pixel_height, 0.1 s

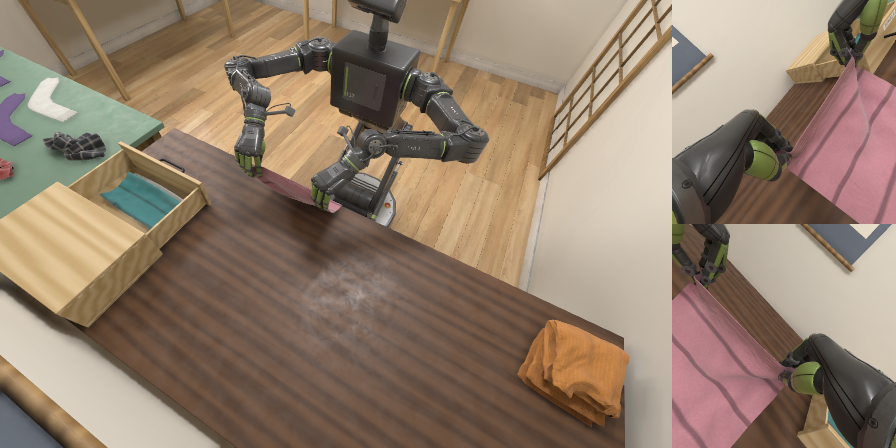R -209 689 653, -3 96 -27, -12 -27 -96, 0, tips 12 50 123, 23 52 126, 2 54 127, -12 47 121, -28 49 110. L -18 685 545, -24 96 -15, 81 28 51, 0, tips 14 -41 121, 21 -47 125, 4 -45 125, -13 -46 122, -27 -48 109. Base. Camera 886, 4 83 56, 100 -5 0

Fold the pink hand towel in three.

R254180176496500501500t509535477i495475487m503484492l500500500 L314209181498500503500t507469482i496522487m501510494r500499500l500499500
